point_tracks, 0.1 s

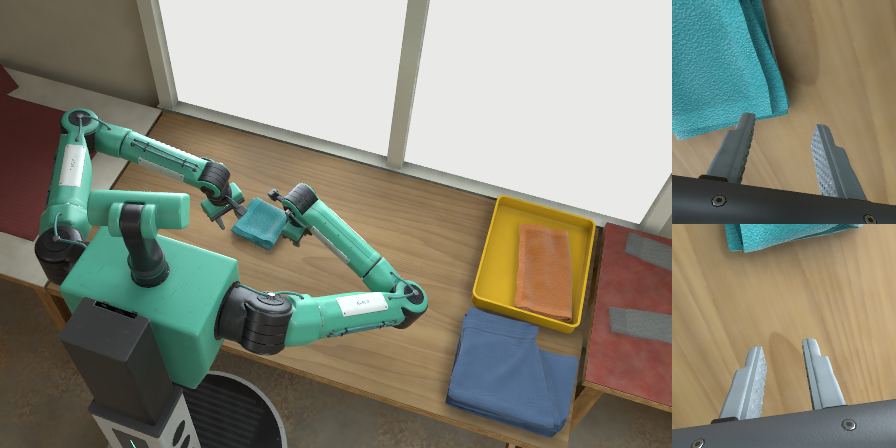R -102 38 2051, -4 46 89, 46 -78 43, 29. L -308 -12 2108, 8 52 85, -80 54 -25, 45. Base. Camera 1780, 3 -59 -81
0: (298.9, 216.4, 1.945)
1: (294.7, 243.4, 2.040)
2: (303.2, 229.6, 2.061)
10: (219.9, 196.3, 2.006)
11: (219.2, 225.1, 2.100)
12: (238.2, 212.9, 2.117)
base: (0.000, 0.000, 0.000)

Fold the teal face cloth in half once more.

0: (298.9, 216.5, 1.945)
1: (294.7, 243.4, 2.040)
2: (303.2, 229.6, 2.062)
10: (219.4, 195.7, 1.998)
11: (219.4, 224.9, 2.091)
12: (236.8, 210.9, 2.111)
